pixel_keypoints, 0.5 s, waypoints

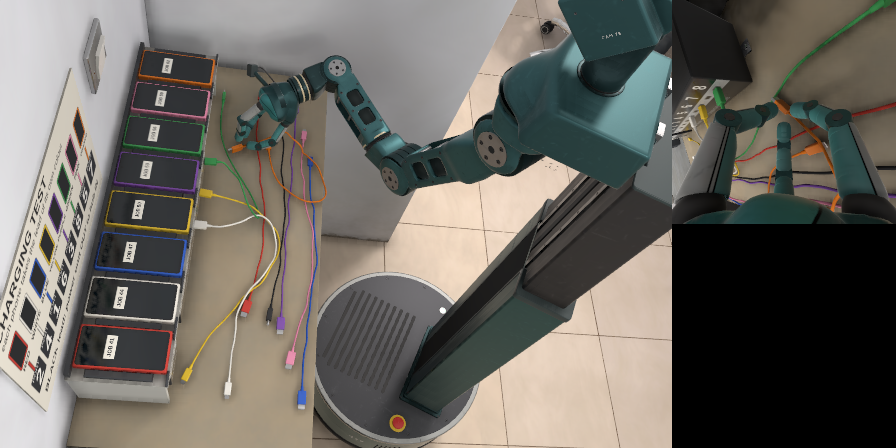R -201 -194 1439, -69 58 43, 57 6 82, 18, tips 0 -17 153, 15 9 152, -16 9 152. Base. Camera 1228, 17 -47 -87

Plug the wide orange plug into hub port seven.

R438305520400363498408369496t500500500i500500500m500500500 B500500500
